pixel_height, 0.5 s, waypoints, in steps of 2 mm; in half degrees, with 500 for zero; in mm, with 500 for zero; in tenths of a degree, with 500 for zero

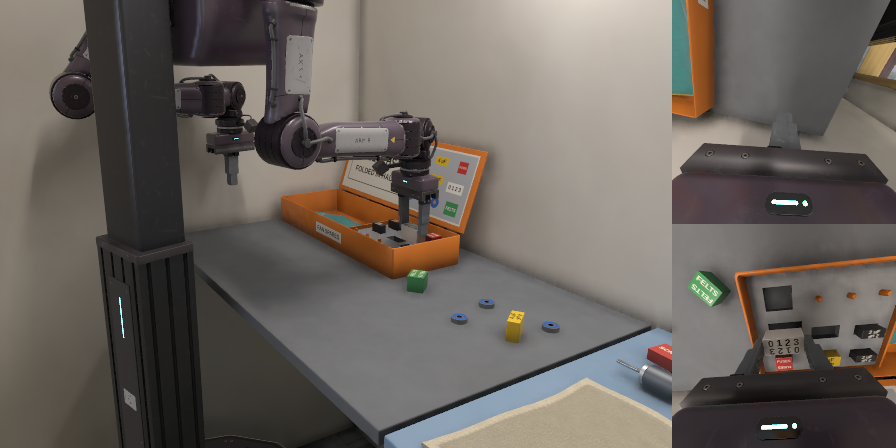R 174 386 1281, 2 100 2, -52 0 85, 55. L -259 326 1477, 0 100 0, -76 0 -66, 0. Base. Camera 1278, 0 29 96, 100 -1 0

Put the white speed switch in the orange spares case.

R411231439498500504498 L231179476500500500503 B500500500
